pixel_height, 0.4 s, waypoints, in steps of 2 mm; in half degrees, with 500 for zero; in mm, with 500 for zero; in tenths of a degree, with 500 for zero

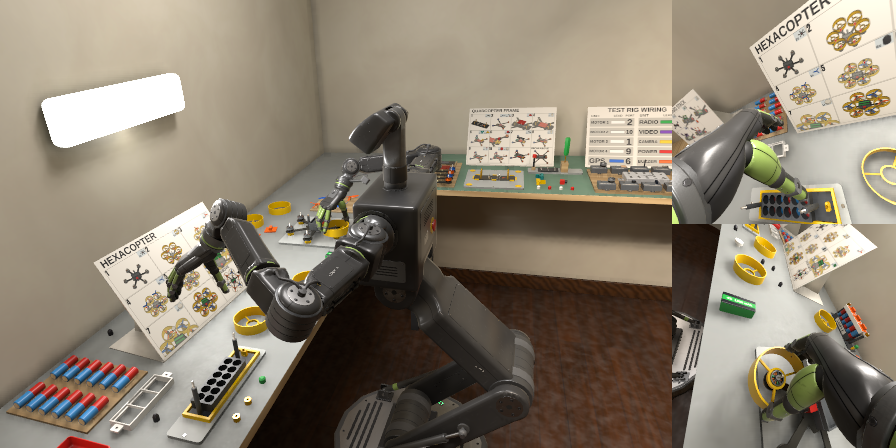R -57 712 1643, 1 100 -5, -78 -2 -63, 96, tips 15 -9 124, 21 104 125, 4 99 125, -12 99 121, -27 97 106. L -371 581 1007, 0 100 0, 100 0 -1, 96, tips 15 12 123, 21 -106 124, 4 -106 125, -13 -107 122, -28 -104 102. Base. Camera 1590, -3 39 92, 100 8 0

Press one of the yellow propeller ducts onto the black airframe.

R335230428500500500485t501528503i499486503m501492500r500500500l500502500 L200290505500500500500
